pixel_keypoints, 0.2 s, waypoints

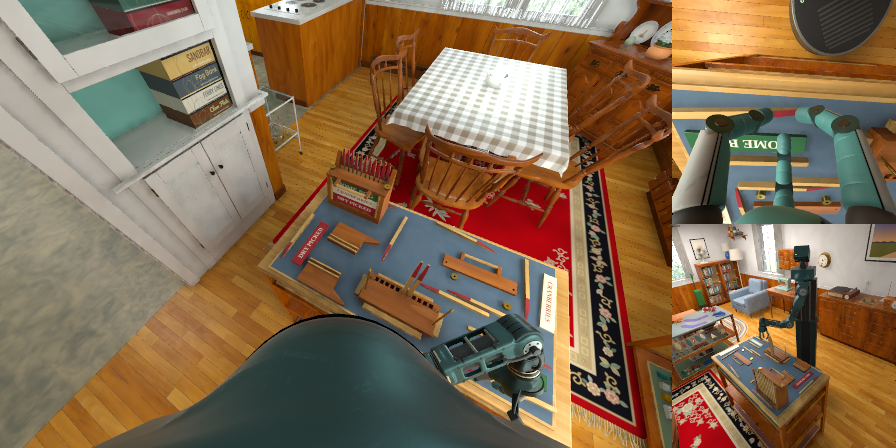R 413 411 637, -1 59 81, -57 -67 48, 32, tips 0 -24 152, 21 12 153, -21 12 153. Base. Camera 1679, 0 -59 -81

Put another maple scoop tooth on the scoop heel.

R675720514658741509639709515t500500500i499500500m500500500 B500500500
